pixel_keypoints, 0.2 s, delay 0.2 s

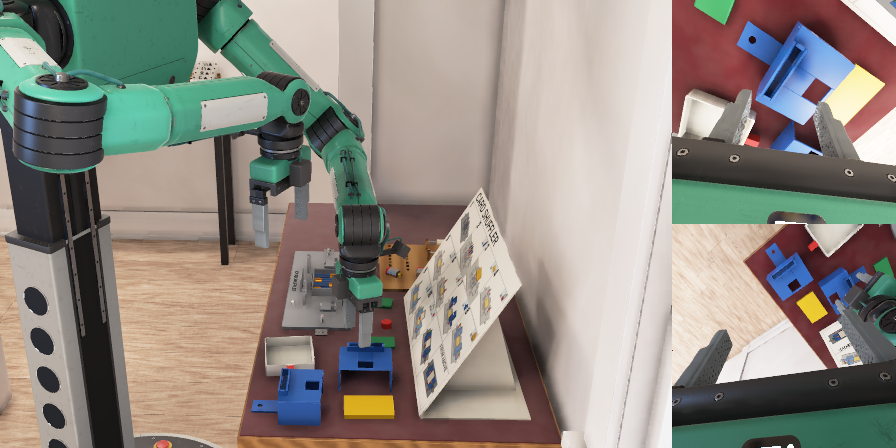R -85 2 1340, -1 91 41, 46 -36 81, 110. L 38 194 1535, -2 92 39, 35 37 -86, 62. Base. Camera 902, 0 -91 -41

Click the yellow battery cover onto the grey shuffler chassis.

R444394500 L532624446532734447529695452 B500500500
